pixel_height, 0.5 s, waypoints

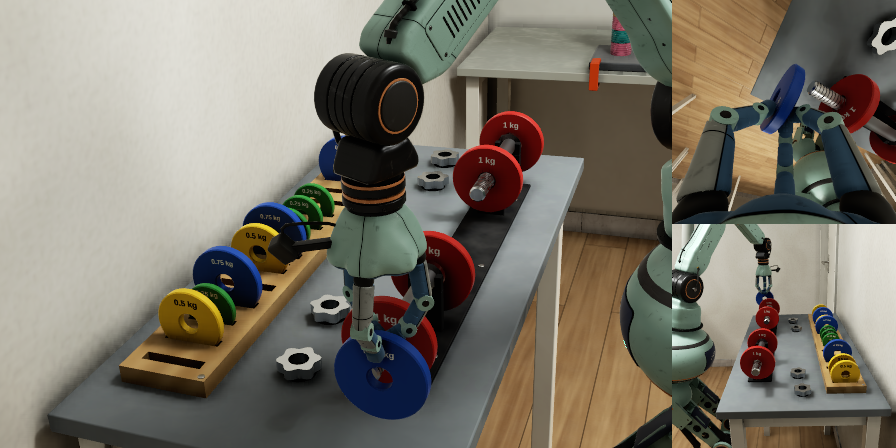R 17 489 773, 1 100 0, 37 0 93, 6, tips 0 -18 145, 4 6 143, -6 6 142. Base. Camera 635, -3 42 91, 100 6 0

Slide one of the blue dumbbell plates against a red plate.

R363345120499499501514t500526484i474482475m524484479
